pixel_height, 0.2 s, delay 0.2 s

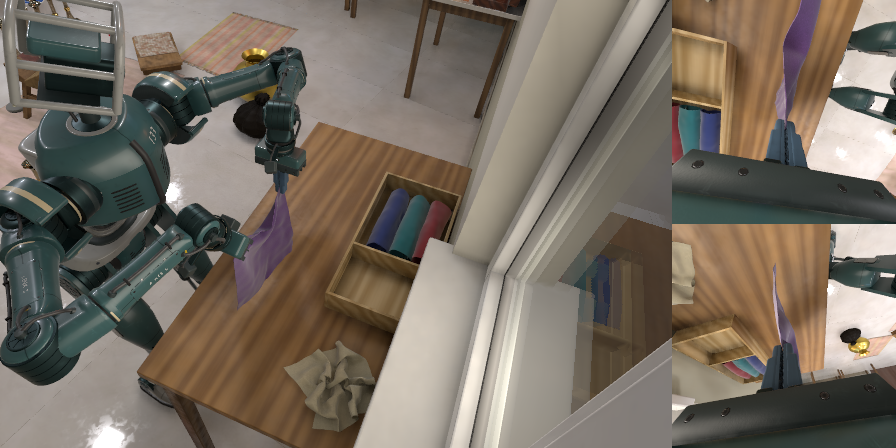R -163 830 632, 20 87 44, -90 -1 43, 2. L -83 823 818, -1 100 -4, -92 1 39, 2. Base. Camera 1102, 5 76 65, 100 -6 0

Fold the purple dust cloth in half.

R238248268501495499501 L280184284504501498501 B500500500
